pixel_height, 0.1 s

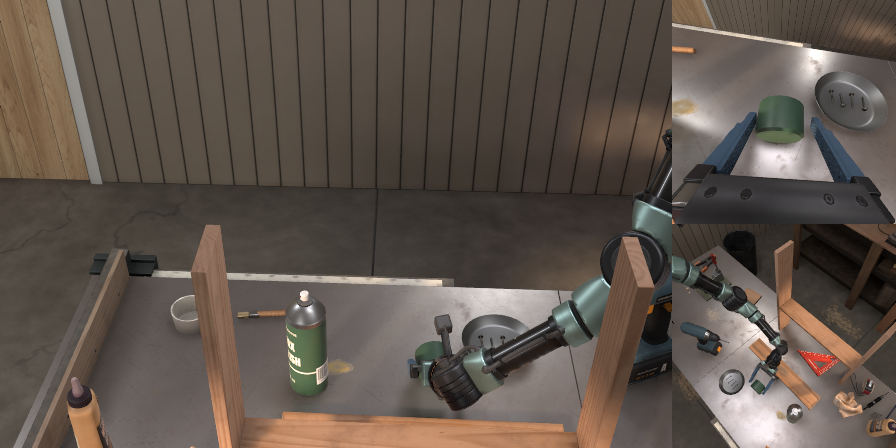R 154 1082 1013, -1 64 77, 100 0 2, 80. Camera 1113, -1 61 79, 100 2 0

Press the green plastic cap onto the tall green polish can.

R435363031500500500500
